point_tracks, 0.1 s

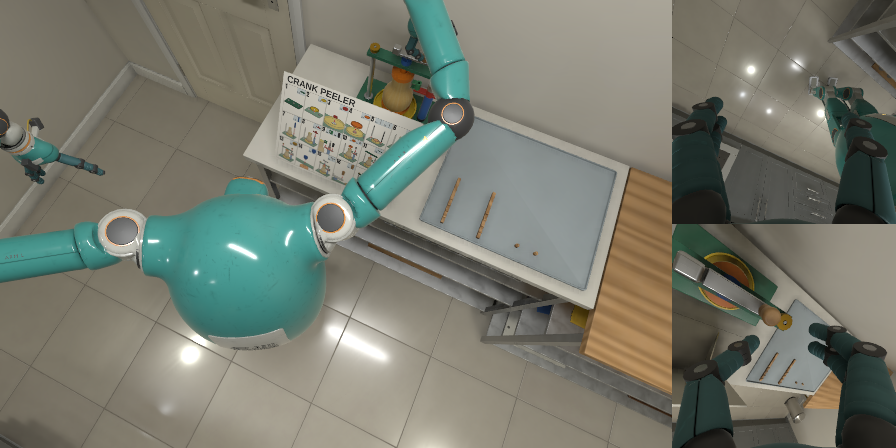R 260 -464 983, 39 20 90, 89 -32 -32, 54, tips 0 -36 145, 12 35 146, -12 35 147. L -679 -128 936, 0 30 95, 100 -8 3, 126, tips 0 75 145, 12 -74 147, -12 -74 147. Base. Camera 1131, 0 -30 -95
0: (424.5, 17.4, 0.876)
1: (419.0, 55.5, 0.995)
2: (446.1, 42.3, 0.972)
3: (0.000, -0.036, 0.145)
4: (0.012, 0.035, 0.146)
5: (-0.012, 0.035, 0.147)
10: (30.4, 149.3, 0.821)
11: (96.8, 170.3, 0.937)
12: (38.4, 174.9, 0.934)
13: (0.000, 0.075, 0.145)
14: (0.012, -0.074, 0.147)
15: (-0.012, -0.074, 0.147)
base: (0.000, 0.000, 0.000)

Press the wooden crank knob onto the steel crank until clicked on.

0: (421.2, 23.4, 0.879)
1: (419.5, 58.4, 0.999)
2: (444.8, 41.4, 0.972)
5: (-0.012, 0.036, 0.146)
10: (30.4, 149.2, 0.821)
11: (96.8, 170.2, 0.938)
12: (38.4, 174.9, 0.934)
